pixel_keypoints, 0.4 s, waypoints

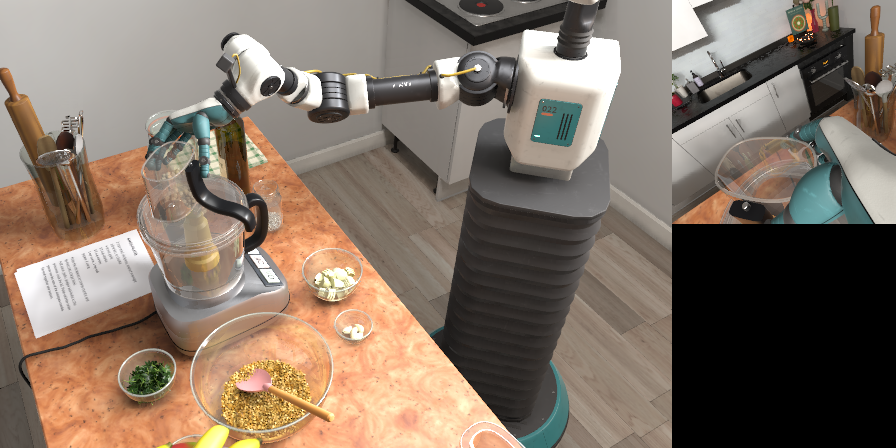R -283 -104 1162, -22 96 -15, -95 -18 26, 91, tips 12 -8 124, 22 95 127, 6 100 127, -12 100 123, -27 95 107. Camera 1094, 0 -74 -68

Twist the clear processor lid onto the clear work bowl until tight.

R360317499370417500317403498t500501500i499492501m500500500r500500500l500502499
